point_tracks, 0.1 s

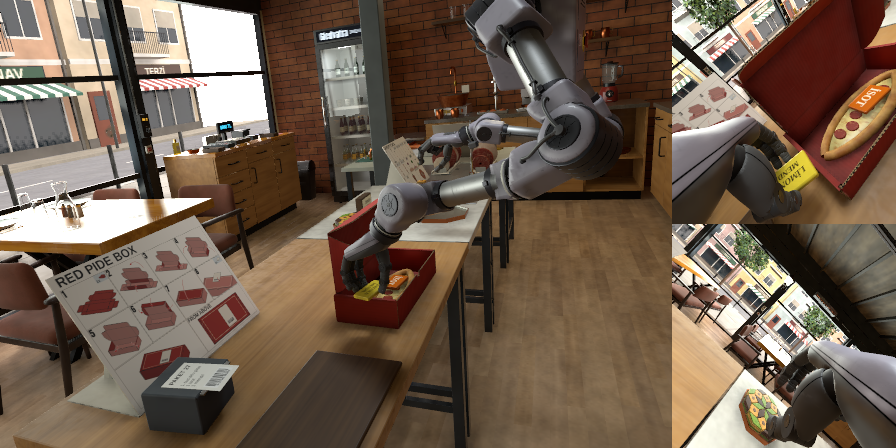R 312 -198 1611, -34 77 54, -85 -49 17, 40, tips 15 20 124, 23 74 125, 5 74 125, -11 40 66, -27 37 59. L 77 133 1049, 11 96 27, 76 10 -65, 36, tips 15 -21 124, 23 -72 125, 5 -72 125, -13 -70 122, -32 -68 109. Base. Camera 1339, -11 -96 -27
0: (445.2, 132.0, 1.546)
1: (436.6, 167.7, 1.606)
2: (420.7, 159.3, 1.616)
3: (0.015, 0.020, 0.124)
4: (0.023, 0.074, 0.125)
5: (0.005, 0.074, 0.125)
6: (-0.011, 0.040, 0.066)
7: (-0.027, 0.037, 0.059)
10: (365.5, 231.4, 1.017)
11: (381.1, 286.6, 1.031)
12: (360.2, 281.9, 1.068)
13: (0.015, -0.021, 0.124)
14: (0.023, -0.072, 0.125)
15: (0.005, -0.072, 0.125)
16: (-0.013, -0.070, 0.122)
17: (-0.032, -0.068, 0.109)
base: (0.000, 0.000, 0.000)

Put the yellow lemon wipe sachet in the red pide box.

0: (445.3, 132.0, 1.546)
1: (436.7, 167.7, 1.606)
2: (420.7, 159.2, 1.616)
10: (384.4, 225.4, 1.041)
11: (396.4, 278.8, 1.060)
12: (381.3, 275.2, 1.088)
13: (0.016, -0.029, 0.123)
14: (0.022, -0.067, 0.124)
15: (0.005, -0.070, 0.124)
16: (-0.013, -0.069, 0.121)
17: (-0.033, -0.068, 0.109)
